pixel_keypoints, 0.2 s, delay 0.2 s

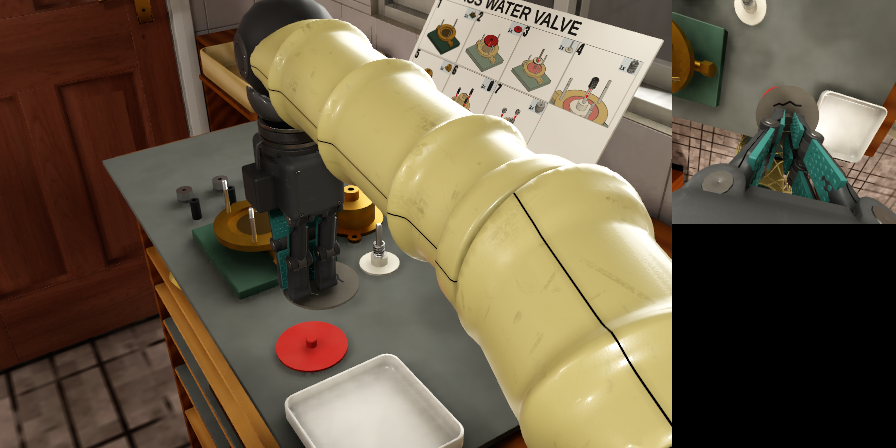R -29 49 677, 4 84 55, 49 46 -74, 10. Camera 1405, -5 -84 -53

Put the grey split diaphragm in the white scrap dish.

R509546397509695402520715410
